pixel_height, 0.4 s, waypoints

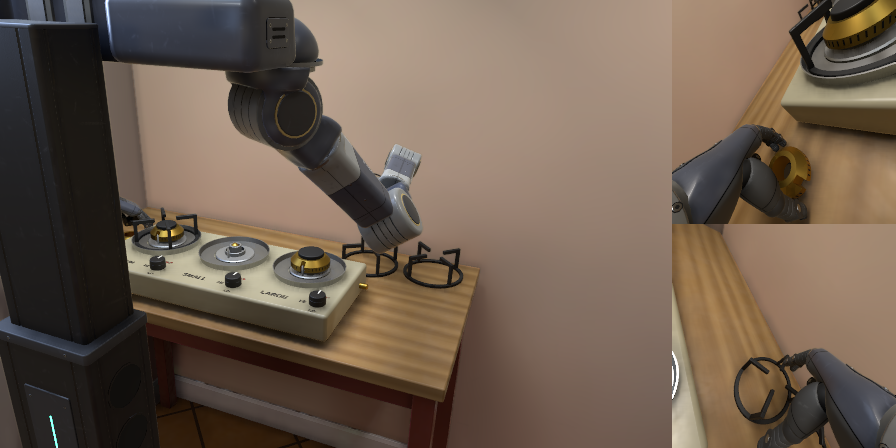R 116 512 1243, 0 100 -1, -25 1 97, 96, tips 16 -13 123, 24 106 124, 6 106 125, -10 40 66, -22 39 60. L -571 616 1382, 0 100 0, -87 0 -48, 84, tips 15 2 125, 23 -96 125, 6 -97 125, -10 -40 67, -21 -39 60. Base. Camera 637, 1 37 93, 100 -3 0

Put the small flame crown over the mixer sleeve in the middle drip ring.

R375235106501503500500t500500500i500500500m500500500r500500500l500500500 L129237020500500500501t500500500i500500500m500501500r500500500l500500499 B500500500
